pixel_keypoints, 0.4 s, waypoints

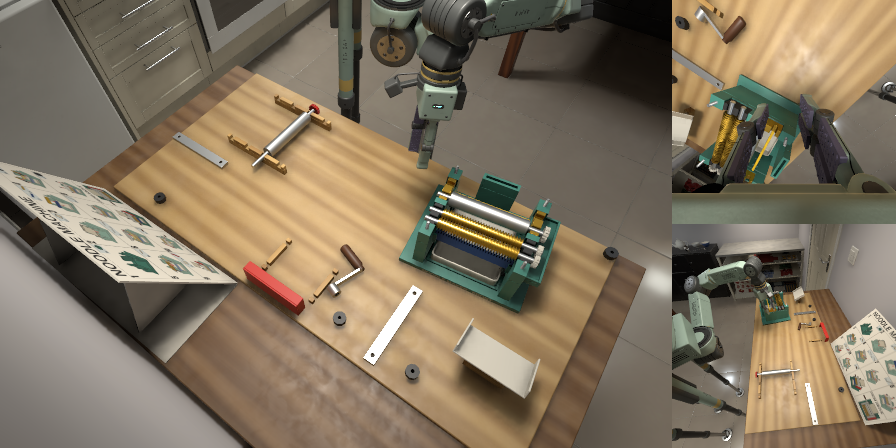R 160 -135 819, -4 68 73, 6 -73 68, 39. Base. Camera 795, -3 -55 -83

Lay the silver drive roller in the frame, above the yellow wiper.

R525287597527378598517352588 B500500500
